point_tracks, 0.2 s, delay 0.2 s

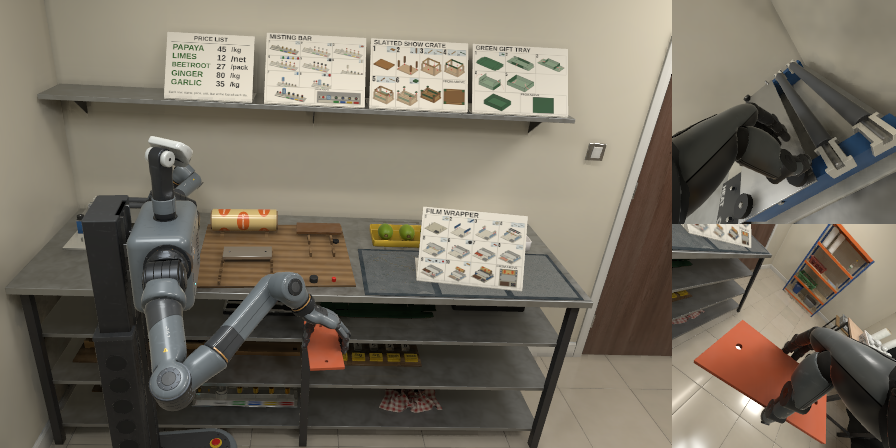R -34 325 1463, -6 90 43, 99 -1 15, 84, tips 16 -4 124, 28 97 125, 6 97 125, -17 97 122. L -796 -78 2432, -13 89 45, 99 8 12, 35, tips 39 -23 122, 26 -74 125, 6 -75 125, -13 -40 67. Base. Camera 1131, 6 -90 -43
0: (324.9, 305.0, 1.412)
1: (303.6, 342.5, 1.455)
2: (341.4, 341.0, 1.471)
3: (0.016, -0.004, 0.124)
4: (0.028, 0.097, 0.125)
5: (0.006, 0.097, 0.125)
6: (-0.017, 0.097, 0.122)
10: (159.3, 181.5, 2.378)
11: (166.1, 206.3, 2.435)
12: (153.6, 205.3, 2.429)
13: (0.039, -0.023, 0.122)
14: (0.026, -0.074, 0.125)
15: (0.006, -0.075, 0.125)
16: (-0.013, -0.040, 0.067)
base: (0.000, 0.000, 0.000)

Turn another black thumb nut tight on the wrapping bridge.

0: (325.5, 306.8, 1.408)
1: (306.8, 344.1, 1.453)
2: (339.4, 342.8, 1.466)
3: (0.018, 0.029, 0.125)
4: (0.033, 0.078, 0.127)
5: (0.002, 0.087, 0.124)
6: (-0.023, 0.092, 0.123)
10: (159.5, 181.0, 2.371)
11: (169.1, 206.0, 2.431)
12: (151.2, 204.5, 2.421)
13: (0.002, 0.001, 0.121)
base: (0.000, 0.000, -0.001)
